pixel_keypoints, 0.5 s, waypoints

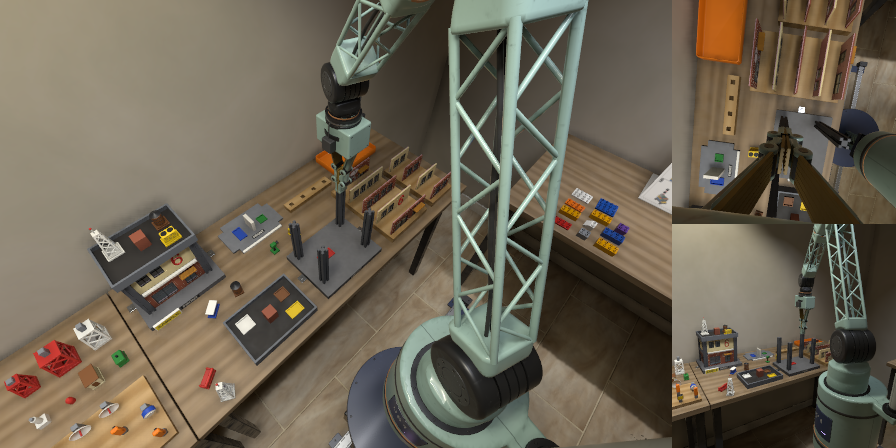R 16 -118 1001, -1 59 80, 70 57 -42, 0. Base. Camera 930, 1 -60 -80

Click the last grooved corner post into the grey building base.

R509382483502422491514435478 B500500500
